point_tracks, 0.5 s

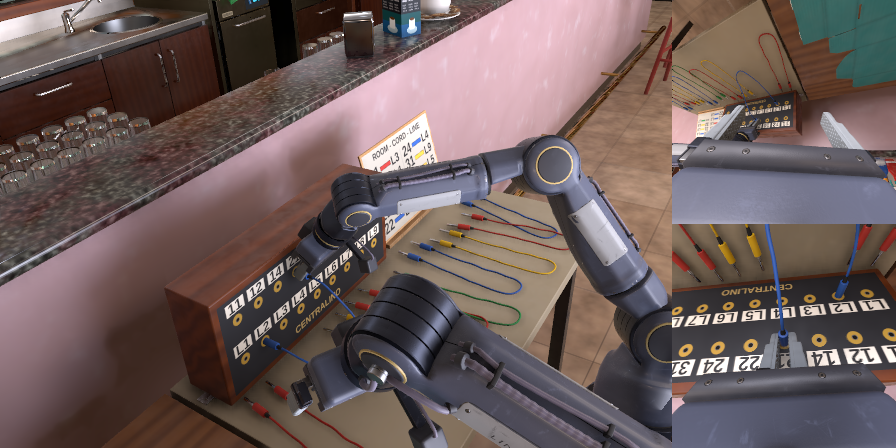R -60 87 1142, -40 56 72, -58 46 -67, 12. L 10 179 686, -21 42 88, -89 30 -35, 110. Base. Camera 832, -8 -85 -51
0: (328.0, 234.2, 1.055)
1: (308.3, 265.0, 1.153)
2: (297.7, 273.9, 1.131)
10: (371.4, 357.6, 0.580)
11: (290.8, 405.2, 0.663)
12: (393.0, 360.1, 0.708)
base: (0.000, 0.000, 0.000)

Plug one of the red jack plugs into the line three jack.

0: (328.3, 234.4, 1.055)
1: (310.5, 263.0, 1.158)
2: (295.4, 275.7, 1.127)
10: (371.3, 357.5, 0.580)
11: (290.7, 405.1, 0.663)
12: (392.9, 360.1, 0.708)
